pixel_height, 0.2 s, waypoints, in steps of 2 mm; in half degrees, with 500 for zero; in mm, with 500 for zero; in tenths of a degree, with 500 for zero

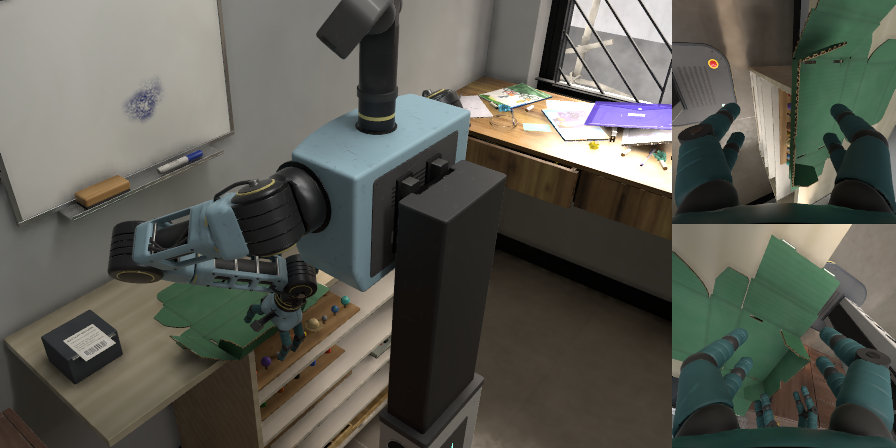R -100 916 1204, -11 97 -20, 98 6 -20, 75, tips 18 -46 131, 19 45 131, -19 45 131, -19 -45 131. L -143 949 1016, -31 91 27, -69 -42 60, 95, tips 19 57 132, 19 -54 132, -19 -55 132, -19 55 132. Base. Camera 1865, 0 55 84, 100 0 0

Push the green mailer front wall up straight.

R284268474506476501499t500501500i500499500m500500500r500500500 L280338455500500499517t500536482i500460481m500462482r500537482 B500500500
